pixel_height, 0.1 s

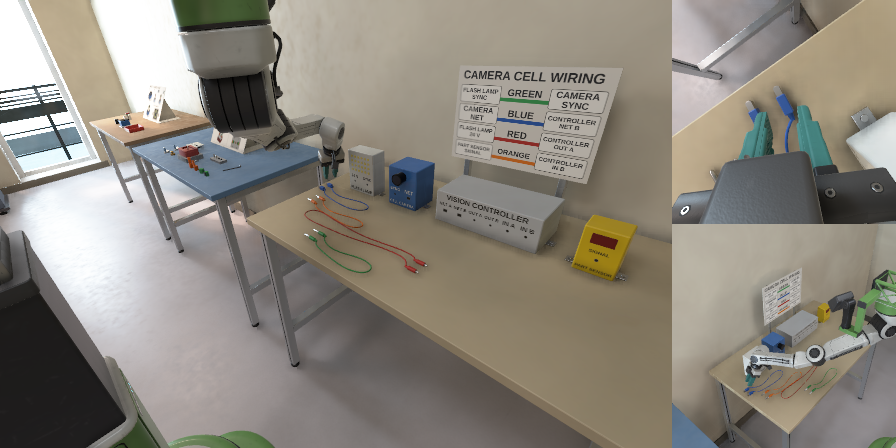R -68 529 1311, -13 91 39, 95 0 33, 28. Base. Camera 595, -4 51 86, 100 8 0

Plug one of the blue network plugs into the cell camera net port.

R329174062 B500500500
